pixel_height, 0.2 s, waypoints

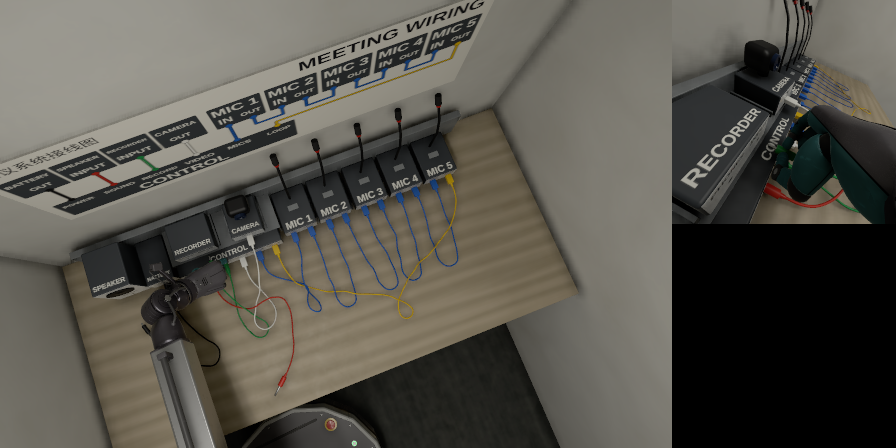R -341 1321 129, -12 94 31, 92 -1 38, 0, tips 18 37 105, 20 56 103, 7 31 73, -8 28 69, -16 29 61. Base. Camera 1404, 0 98 18, 100 0 0

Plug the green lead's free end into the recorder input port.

R211261083499501500501t503521485i504482485m500500500r499500497l501500503 B500501500
